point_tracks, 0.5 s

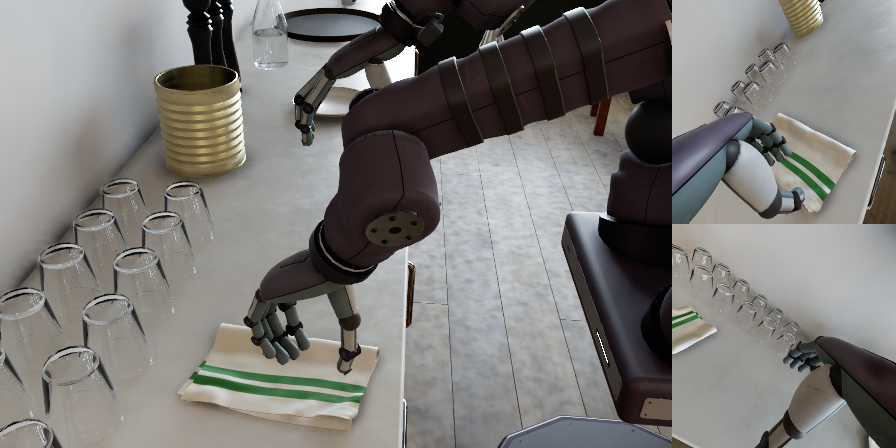R 28 -120 908, 0 86 52, -99 -5 10, 114, tips 15 -24 137, 21 109 141, 4 109 141, -13 110 136, -28 111 118. L -16 138 714, 8 88 47, 79 24 -57, 46, tips 15 -12 139, 21 -72 141, 4 -73 140, -13 -73 136, -28 -76 121. Camera 554, 0 -86 -52
0: (356.6, 49.4, 0.846)
1: (404.4, 138.1, 0.901)
2: (307.1, 134.0, 0.914)
3: (0.015, -0.024, 0.137)
4: (0.021, 0.109, 0.141)
5: (0.004, 0.109, 0.141)
6: (-0.013, 0.110, 0.136)
7: (-0.028, 0.111, 0.118)
10: (309.3, 256.0, 0.657)
11: (344.2, 361.7, 0.695)
12: (297.0, 340.6, 0.733)
13: (0.015, -0.012, 0.139)
14: (0.021, -0.072, 0.141)
15: (0.004, -0.073, 0.140)
16: (-0.013, -0.073, 0.136)
17: (-0.028, -0.076, 0.121)

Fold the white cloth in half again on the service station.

0: (356.7, 49.3, 0.846)
1: (404.4, 138.0, 0.902)
2: (307.2, 133.8, 0.915)
10: (264.6, 224.6, 0.704)
11: (307.2, 316.9, 0.754)
12: (254.5, 311.6, 0.773)
13: (0.015, -0.011, 0.139)
